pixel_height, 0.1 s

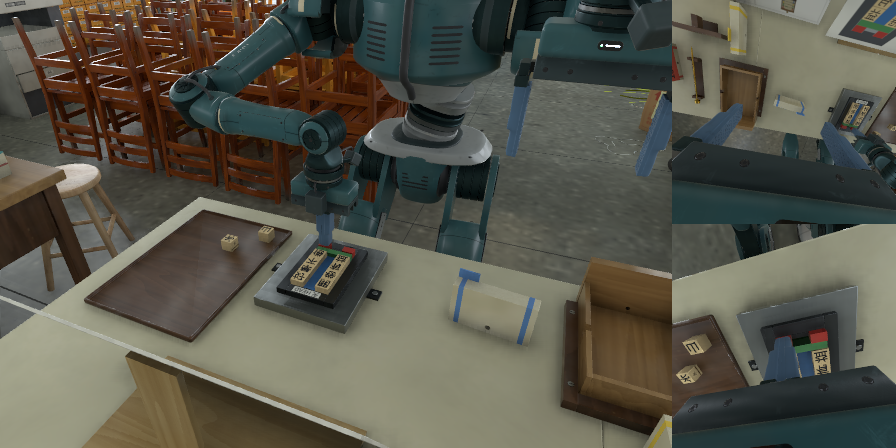R -28 482 699, -1 100 1, 91 1 -41, 0. L 240 191 424, 0 100 0, -91 0 42, 110. Base. Camera 538, -1 54 84, 100 2 0

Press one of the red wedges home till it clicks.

R325240049
